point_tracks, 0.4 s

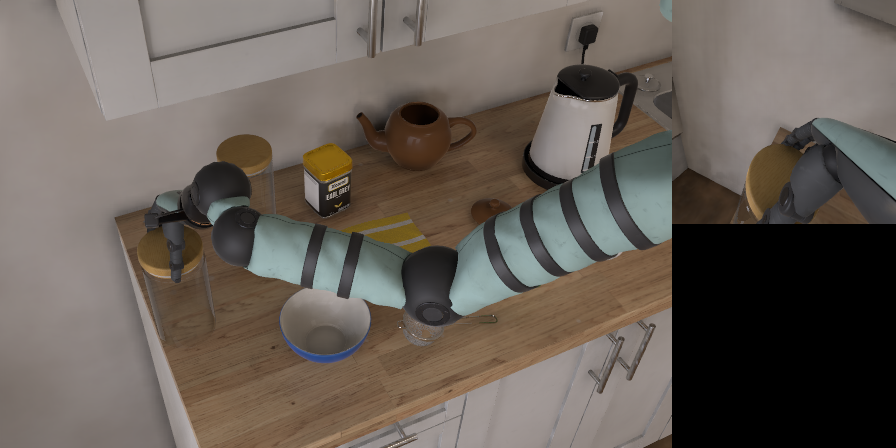R -261 39 1187, -25 75 61, -41 -65 63, 92, tips 15 -8 124, 25 99 126, 5 101 125, -15 96 122, -37 91 108. Base. Camera 1042, 0 -72 -69
0: (175.9, 187.8, 1.114)
1: (176.2, 273.8, 1.152)
2: (156.3, 224.5, 1.223)
3: (0.015, -0.008, 0.124)
4: (0.025, 0.099, 0.126)
5: (0.005, 0.101, 0.125)
6: (-0.015, 0.096, 0.122)
7: (-0.037, 0.091, 0.108)
base: (0.000, 0.000, 0.000)

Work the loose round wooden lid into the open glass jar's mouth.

0: (177.3, 195.4, 1.123)
1: (176.8, 276.9, 1.166)
2: (159.5, 233.9, 1.228)
3: (0.017, 0.035, 0.125)
4: (0.024, 0.075, 0.128)
5: (0.005, 0.084, 0.125)
6: (-0.014, 0.089, 0.123)
7: (-0.037, 0.093, 0.107)
